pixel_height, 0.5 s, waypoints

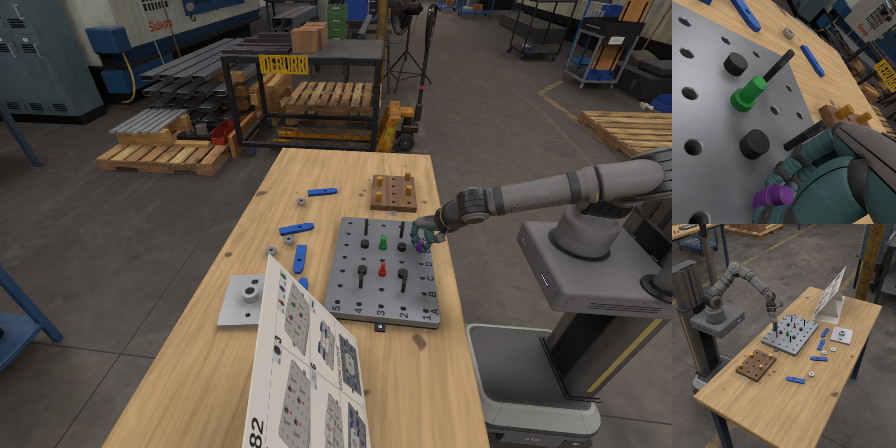R 221 589 663, 0 100 1, -53 -1 84, 15, tips 13 24 105, 19 51 106, 4 52 105. Base. Camera 633, -1 61 79, 100 1 0

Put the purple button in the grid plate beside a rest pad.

R419245041500500500516t500490499i500512499m500510500 B500500500
